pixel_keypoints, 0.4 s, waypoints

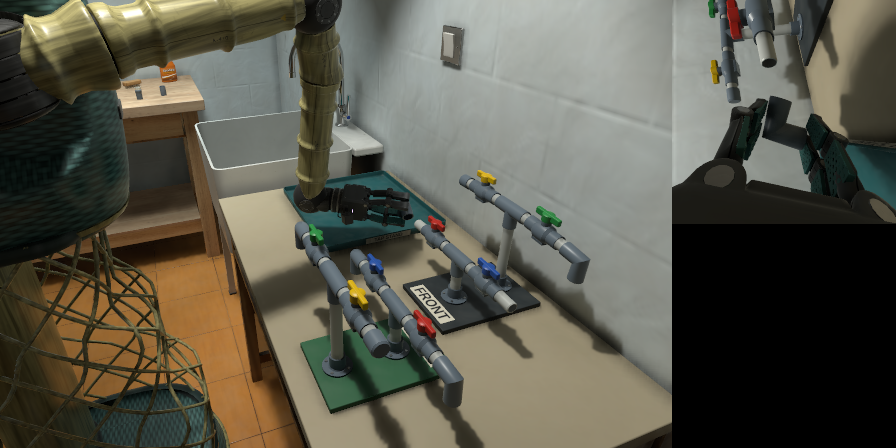R 162 -37 1200, 98 15 -9, -1 59 81, 53. Base. Camera 653, -2 -88 -48

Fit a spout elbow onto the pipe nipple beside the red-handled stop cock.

R516492471565472493564506469 B500500500
